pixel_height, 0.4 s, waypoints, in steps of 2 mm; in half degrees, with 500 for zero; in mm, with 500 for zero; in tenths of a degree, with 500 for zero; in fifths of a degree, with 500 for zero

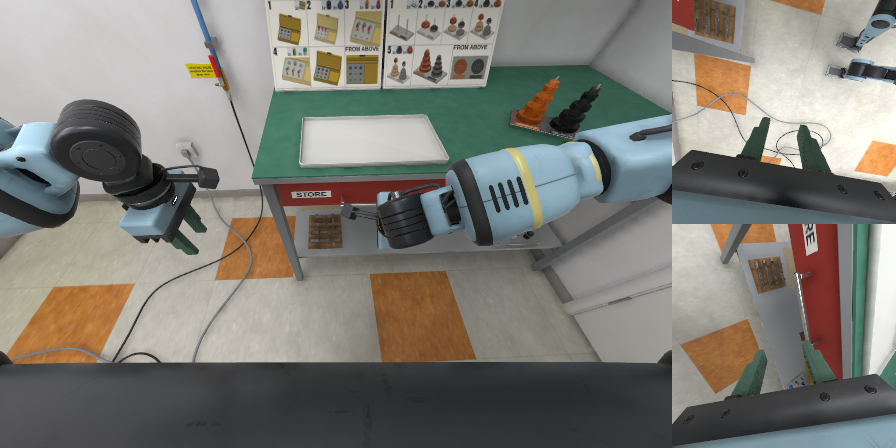R 111 439 323, 3 81 59, -2 -59 81, 50. L -270 364 227, 0 100 -1, 4 -1 -100, 39. Base. Head 0 54. Camera 1240, 0 81 58, 100 0 0

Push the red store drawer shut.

R390226408490496504504 L194237438500500500500 B500500500
